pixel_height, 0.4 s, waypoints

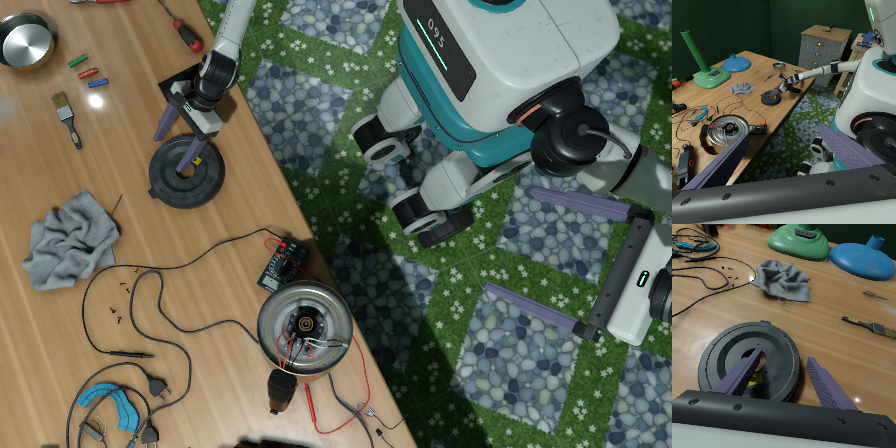R -383 1099 406, -57 71 -42, -62 -3 78, 84. L 244 633 110, -65 63 42, 45 -13 88, 128. Camera 1132, 0 98 21, 100 0 0

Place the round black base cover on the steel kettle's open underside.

R170150033500499500464
